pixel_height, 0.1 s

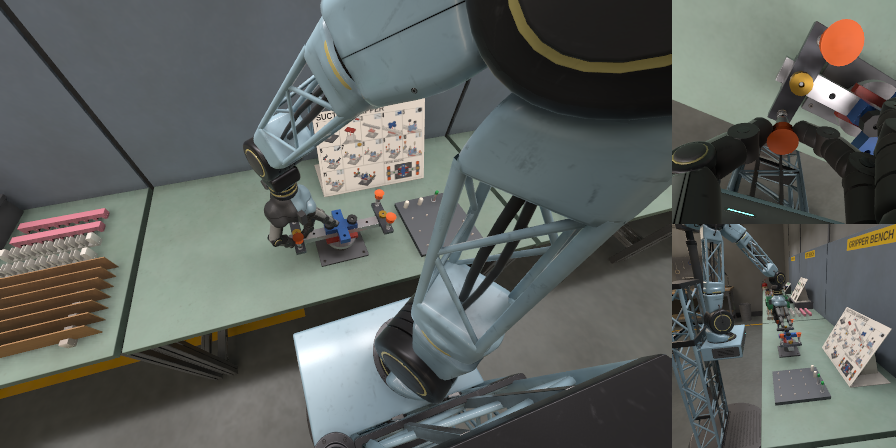R -104 587 385, 4 100 -2, 77 -2 64, 18, tips 0 -23 175, 30 101 174, 0 18 177, -30 107 171. Base. Head -17 54. Camera 755, 0 81 59, 100 0 0

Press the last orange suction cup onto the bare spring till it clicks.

R297237167500500500501t500500500i500502499m500501500r500501499 B500500500
